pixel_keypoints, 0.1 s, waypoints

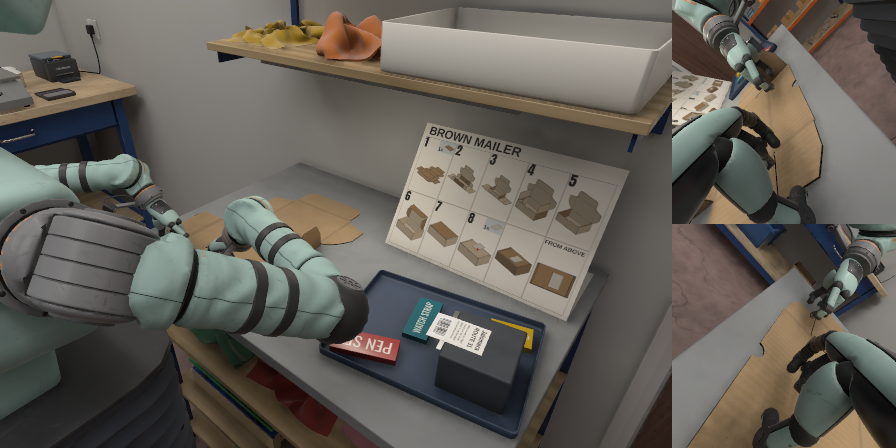R -237 109 967, 0 85 53, -73 -36 58, 28, tips 13 12 91, 13 67 91, 5 37 62. L -380 53 1071, 15 88 45, -86 -11 50, 30, tips 13 -10 91, 13 -69 91, 5 -36 62. Base. Camera 1415, -1 -85 -52

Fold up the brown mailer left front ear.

R383513511396588512385576508t499500500i500499500m500500499 L324465501335531499347535503t501500500i500501500m500500500
